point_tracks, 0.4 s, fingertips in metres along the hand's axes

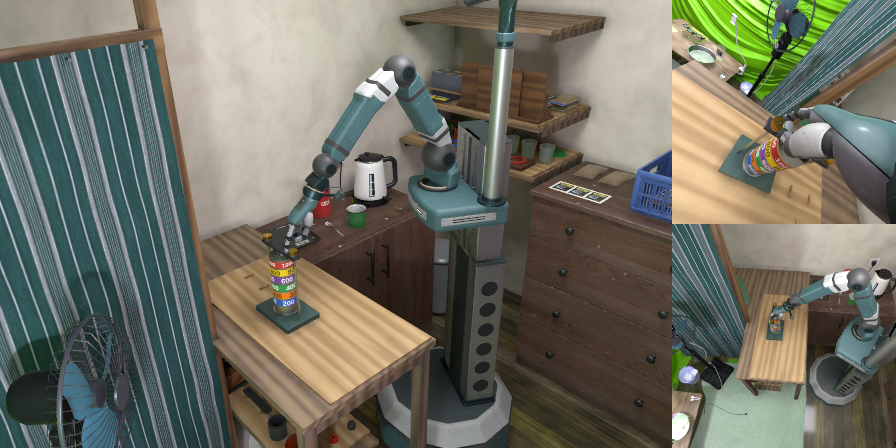R -96 51 1710, 12 86 50, -85 35 -39, 0, tips 33 78 95, 33 117 118, 5 40 64. Base. Camera 1116, -5 -88 -46
0: (297.2, 205.2, 1.650)
1: (306.2, 238.5, 1.713)
2: (300.5, 240.9, 1.706)
3 thumb: (0.033, 0.078, 0.095)
4 index: (0.033, 0.117, 0.118)
5 middle: (0.005, 0.040, 0.064)
base: (0.000, 0.000, 0.000)

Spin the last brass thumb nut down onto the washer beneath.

0: (305.0, 202.6, 1.662)
1: (313.7, 235.8, 1.726)
2: (308.0, 238.2, 1.718)
4 index: (0.028, 0.112, 0.120)
5 middle: (0.005, 0.040, 0.065)
